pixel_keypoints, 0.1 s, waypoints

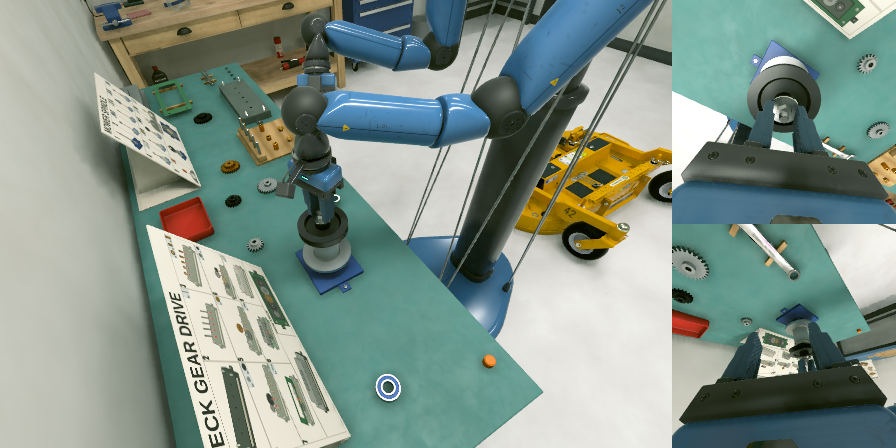R -47 -253 843, 1 97 24, 99 2 -11, 64. L -31 -27 673, 7 66 75, -77 -43 46, 28. Base. Camera 673, -7 -66 -75

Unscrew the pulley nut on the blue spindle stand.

R481279500465354500497353500 L477412501480477491488483510 B500500500
